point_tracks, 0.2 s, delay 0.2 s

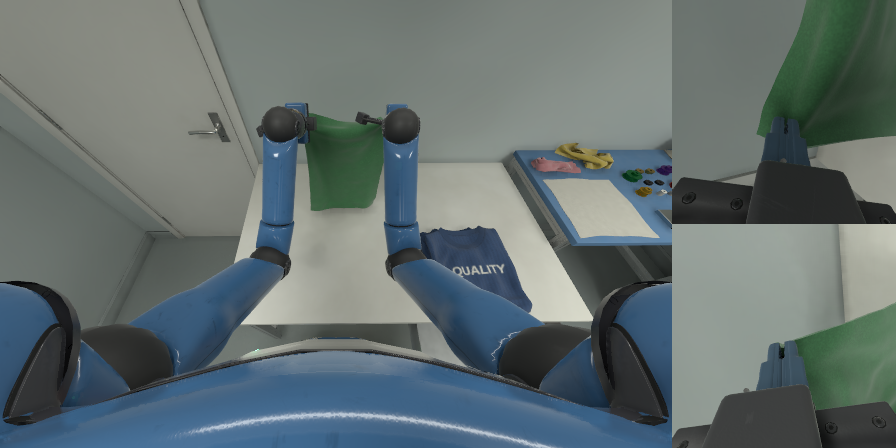R 167 -303 675, 13 -44 89, 0 90 44, 4. L -86 -305 673, 13 -44 89, 1 90 44, 2. Base. Head 0 57. Camera 1632, 0 -54 -84
0: (394.6, 124.2, 0.569)
1: (390.8, 118.0, 0.670)
2: (390.0, 126.6, 0.680)
10: (294.7, 123.1, 0.566)
11: (306.6, 125.4, 0.677)
12: (306.2, 117.4, 0.668)
base: (0.000, 0.000, 0.000)
head: (0.000, 0.999)

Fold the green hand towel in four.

0: (393.6, 135.0, 0.577)
1: (389.7, 129.4, 0.681)
2: (389.0, 136.4, 0.690)
10: (294.9, 134.3, 0.573)
11: (306.6, 135.9, 0.686)
12: (306.2, 128.8, 0.678)
head: (0.003, 1.000)
